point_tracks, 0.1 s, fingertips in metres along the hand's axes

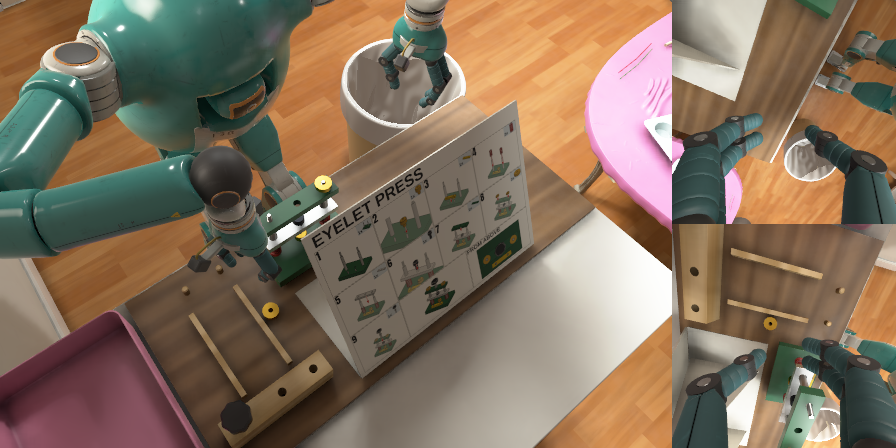R -135 63 816, -1 50 87, -81 -51 29, 39, tips 0 -29 146, 12 28 146, -12 27 147. L 133 -240 936, 0 51 86, -86 -45 26, 46, tips 0 32 145, 12 -31 146, -12 -31 146. Base. Camera 900, 1 -51 -86
0: (235.8, 225.0, 0.712)
1: (262.6, 273.9, 0.807)
2: (233.7, 253.6, 0.825)
3 thumb: (0.000, -0.029, 0.146)
4 index: (0.012, 0.028, 0.146)
5 middle: (-0.012, 0.027, 0.147)
10: (419.5, 32.6, 0.833)
11: (393.7, 80.9, 0.945)
12: (426.8, 95.0, 0.927)
13 thumb: (0.000, 0.032, 0.145)
14 index: (0.012, -0.031, 0.146)
15 middle: (-0.012, -0.031, 0.146)
base: (0.000, 0.000, 0.000)

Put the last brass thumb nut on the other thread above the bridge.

0: (253.6, 255.4, 0.753)
1: (274.0, 302.3, 0.845)
2: (252.4, 276.2, 0.868)
5 middle: (-0.012, 0.028, 0.146)
10: (419.8, 32.6, 0.833)
11: (393.8, 80.8, 0.945)
12: (427.1, 95.0, 0.927)
13 thumb: (0.000, 0.031, 0.145)
